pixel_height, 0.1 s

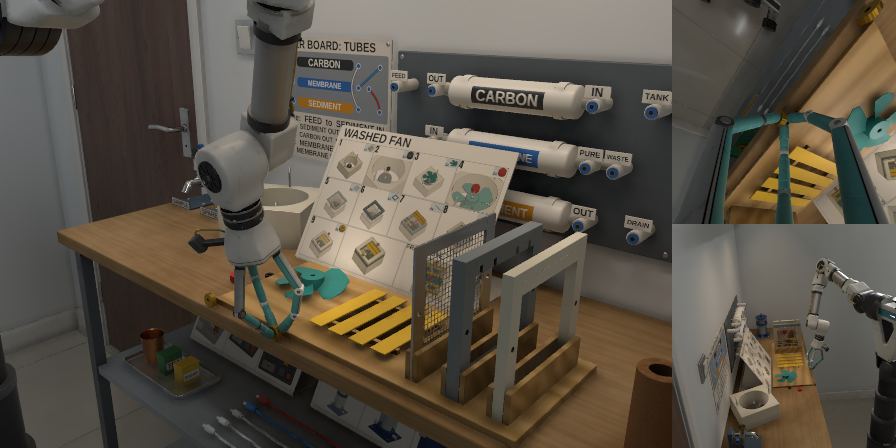R -103 492 935, 16 97 21, 57 -26 78, 10, tips 0 -13 199, 9 6 199, -9 6 199. Base. Camera 513, 0 32 95, 100 1 0

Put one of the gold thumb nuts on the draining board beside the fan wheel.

R274326022500500500490t500507498i494495497m506495497 B500500500
